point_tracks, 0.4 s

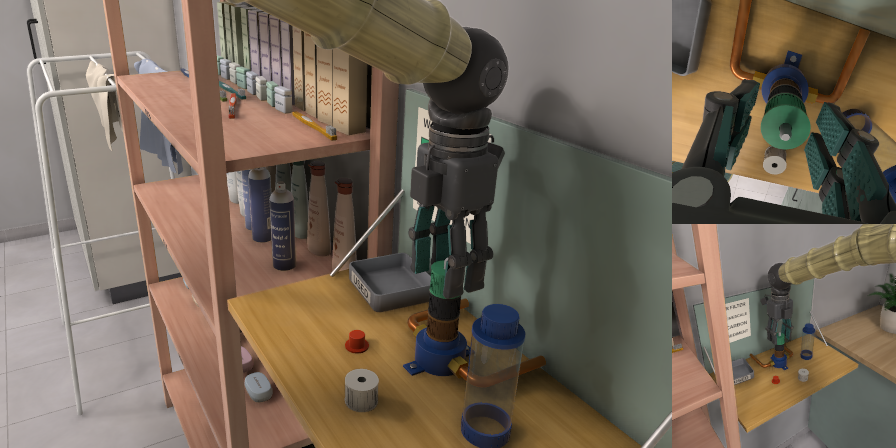R 132 52 715, 0 91 42, 45 37 -81, 54. Camera 482, 0 -91 -42
0: (454.4, 171.7, 0.665)
1: (428.2, 253.8, 0.745)
2: (465.4, 280.6, 0.685)

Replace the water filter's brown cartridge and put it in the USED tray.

0: (454.0, 174.2, 0.665)
1: (428.1, 256.0, 0.745)
2: (465.3, 282.9, 0.686)
